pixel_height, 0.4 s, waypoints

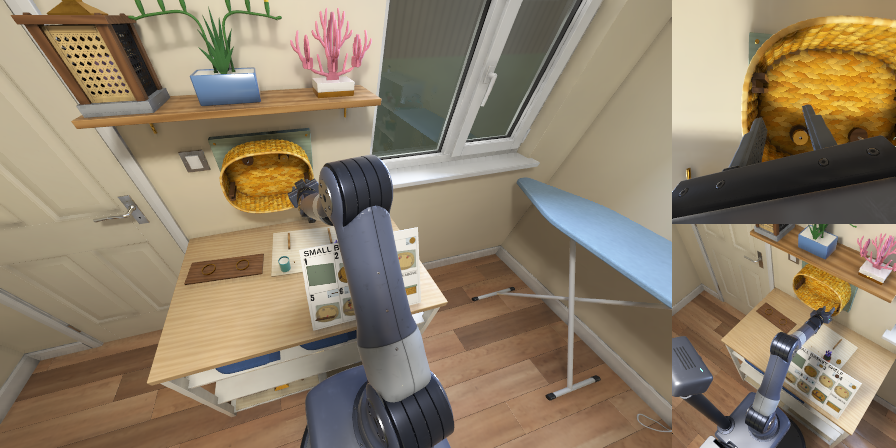R -133 477 732, -28 29 92, -87 34 -37, 46. Base. Head -14 43. Camera 810, 0 68 73, 100 0 0

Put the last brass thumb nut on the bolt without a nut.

R319202251461483461500 E499500
